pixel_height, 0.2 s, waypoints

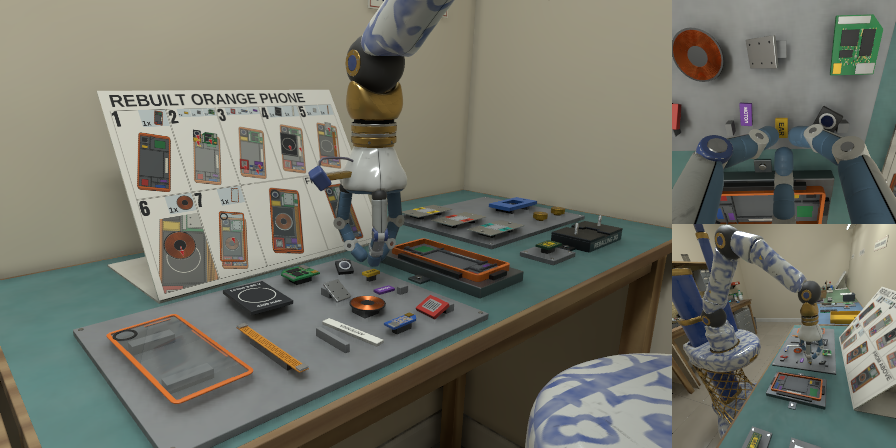R 50 224 687, 0 100 1, -15 -1 99, 12, tips 0 -14 147, 12 7 146, -12 7 146. Camera 265, 0 26 97, 100 0 0

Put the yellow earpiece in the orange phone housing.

R371257034500500500501t500500500i500500500m499500500
